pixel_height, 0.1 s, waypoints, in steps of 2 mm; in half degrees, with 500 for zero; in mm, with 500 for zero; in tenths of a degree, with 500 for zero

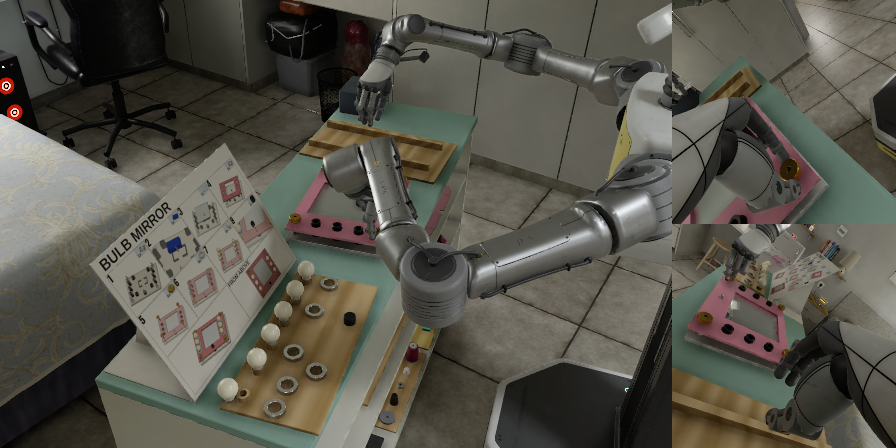R 92 793 1571, -10 98 -14, -57 -18 -80, 36, tips 14 25 134, 26 77 135, 7 77 135, -11 43 72. L 87 858 1166, 0 100 0, -54 0 -84, 13, tips 15 -30 134, 16 -71 136, 7 -48 68, -11 -47 61. Base. Camera 1740, 0 59 81, 100 1 0

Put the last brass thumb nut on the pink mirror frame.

R372117474500501500501t500500500i500501500m500500500r500500500 L377222449500500500504t499504500i500496500m500500500r500500500 B500501500
